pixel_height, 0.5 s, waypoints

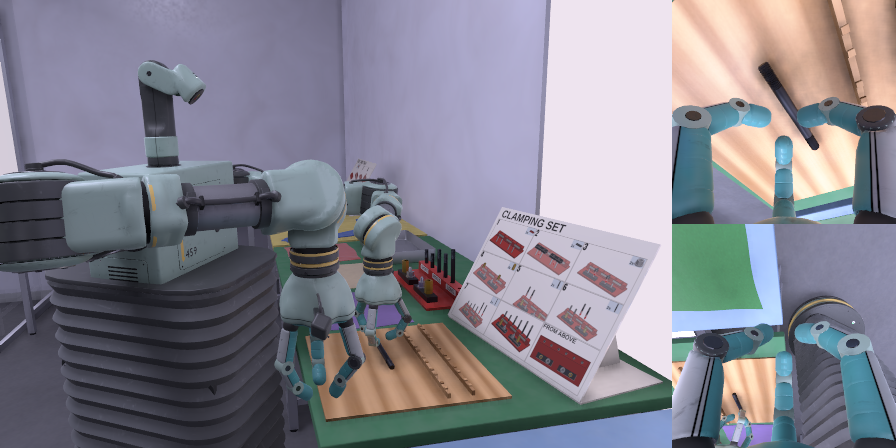R -30 326 577, 1 100 0, -91 1 41, 25, tips 0 -21 147, 18 11 147, -18 10 147. L 75 450 960, 0 100 0, 98 0 18, 28, tips 0 22 132, 19 -11 133, -19 -11 133. Base. Camera 486, -1 20 98, 100 3 0

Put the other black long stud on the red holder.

R319382160500500500501t500500500i501500500m500500500 L379353004500500500501t500500500i500500500m499500500 B500500500
